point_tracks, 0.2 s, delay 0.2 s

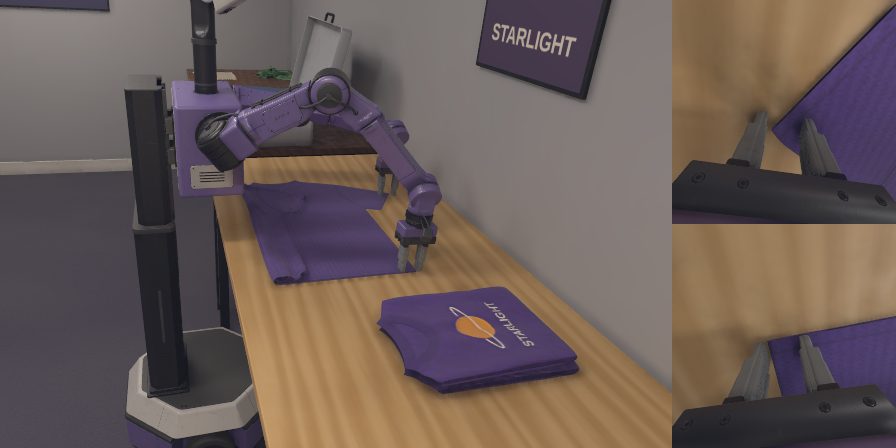R 195 109 1408, -11 91 41, -95 2 -30, 37. L 179 -114 1883, -10 91 41, -95 2 -30, 39. Base. Camera 1494, 6 -90 -42
0: (416.7, 223.0, 1.359)
1: (418.8, 263.9, 1.416)
2: (399.1, 264.9, 1.399)
10: (390.9, 158.1, 1.834)
11: (378.1, 190.8, 1.874)
12: (393.6, 190.7, 1.892)
base: (0.000, 0.000, 0.000)

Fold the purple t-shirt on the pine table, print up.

0: (415.7, 224.1, 1.360)
1: (417.2, 264.9, 1.417)
2: (398.9, 265.8, 1.401)
10: (390.5, 158.7, 1.834)
11: (378.5, 191.4, 1.876)
12: (392.4, 191.3, 1.891)
